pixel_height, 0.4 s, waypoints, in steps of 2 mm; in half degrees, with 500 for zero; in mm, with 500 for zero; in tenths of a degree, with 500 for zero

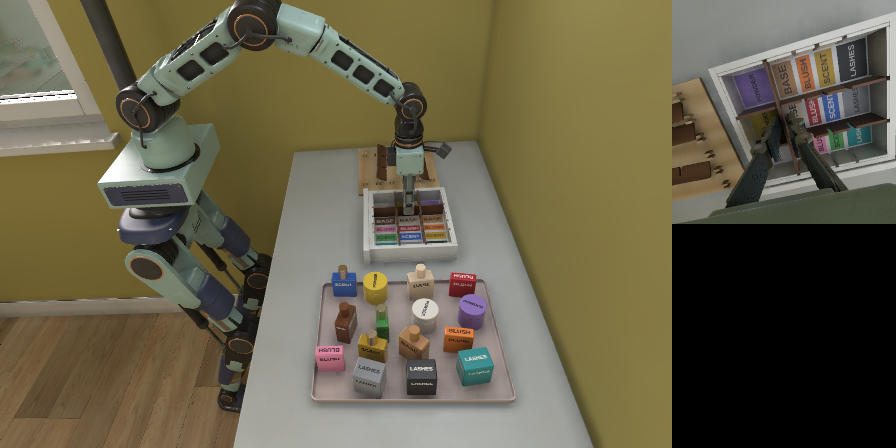R 114 718 888, 0 100 0, -5 0 -100, 14. Base. Camera 1589, -6 65 76, 100 10 0

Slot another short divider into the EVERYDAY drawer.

R402189453500483500501 B500500500
